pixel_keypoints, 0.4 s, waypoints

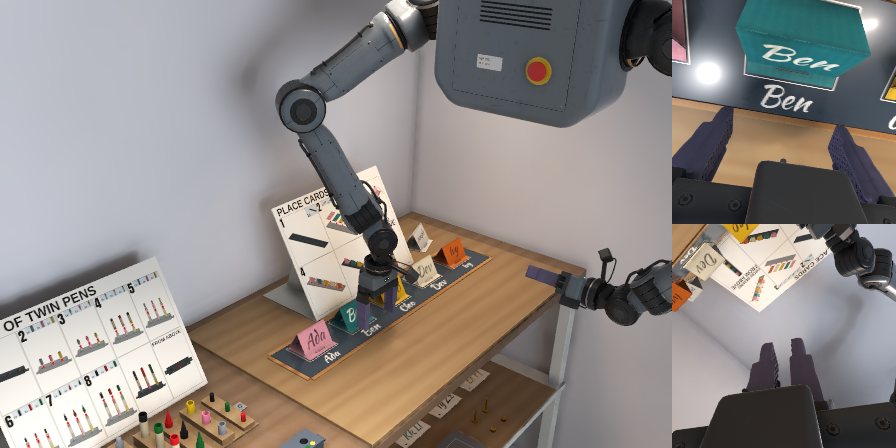R 445 109 1652, -76 -28 59, -56 -17 -81, 16. L 98 219 1777, -1 91 42, 65 -31 69, 94. Base. Camera 1004, 1 -91 -42

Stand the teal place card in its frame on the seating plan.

R747598500 L567550460578604462550633460 B500500500
